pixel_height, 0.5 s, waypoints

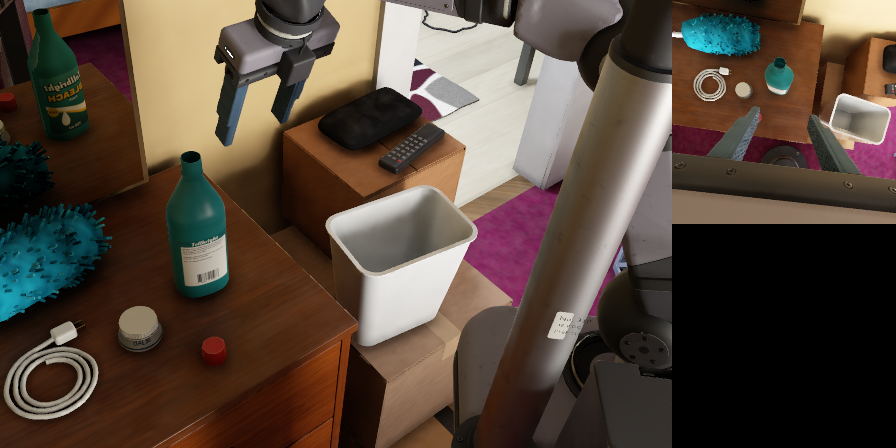R -69 531 754, -23 94 27, 77 0 64, 73. Camera 920, 4 68 73, 100 -6 0

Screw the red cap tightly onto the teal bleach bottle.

R207137313512466513497
